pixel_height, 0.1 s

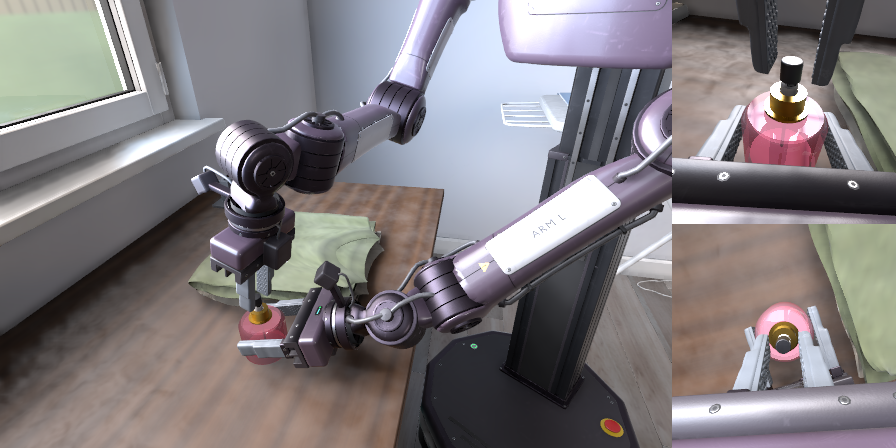R -135 343 425, -18 98 10, 48 0 87, 26. L -141 408 426, -93 25 25, 26 0 97, 67. Base. Camera 449, -3 49 87, 100 7 0

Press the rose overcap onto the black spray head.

R255292108500500500500 L258327041500500500490 B500500500
